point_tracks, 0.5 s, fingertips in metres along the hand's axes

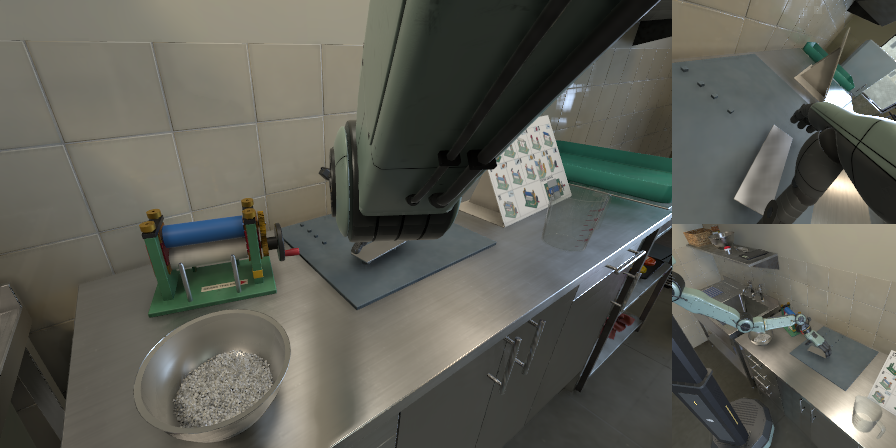R 114 37 795, 1 90 44, 75 -30 59, 115, tips 19 -35 135, 27 146 135, 5 147 136, -16 147 131. Base. Camera 448, -2 -89 -45
0: (384.4, 192.0, 0.742)
1: (362.4, 247.7, 0.755)
2: (399.1, 229.3, 0.835)
3 thumb: (0.019, -0.035, 0.135)
4 index: (0.027, 0.146, 0.135)
5 middle: (0.005, 0.147, 0.136)
6 ring: (-0.016, 0.147, 0.131)
base: (0.000, 0.000, 0.000)

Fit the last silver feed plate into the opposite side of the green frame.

0: (384.0, 202.7, 0.753)
1: (362.4, 257.5, 0.766)
2: (398.6, 238.4, 0.846)
4 index: (0.027, 0.145, 0.135)
